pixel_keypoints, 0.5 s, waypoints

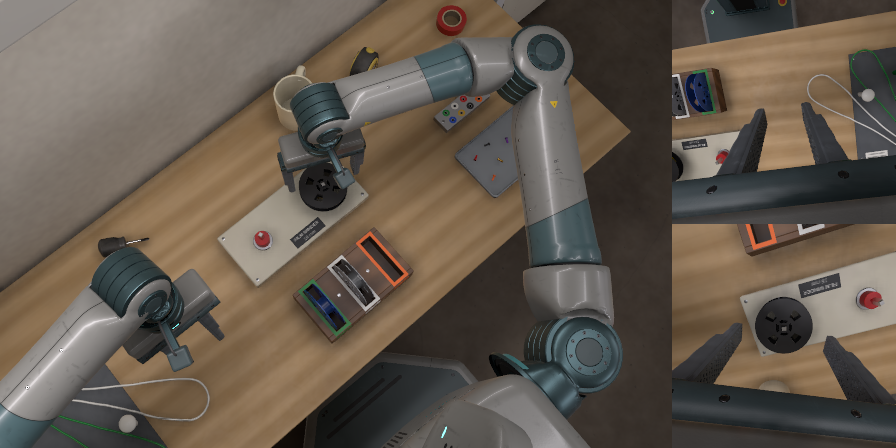R -24 -88 1211, 0 27 96, -96 27 -8, 108. L -204 181 1016, 13 42 90, -77 62 -18, 47. Base. Camera 1265, 0 -27 -96

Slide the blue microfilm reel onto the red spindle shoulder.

R485381482518397487454444481 L409557577418627564449587563 B500500500
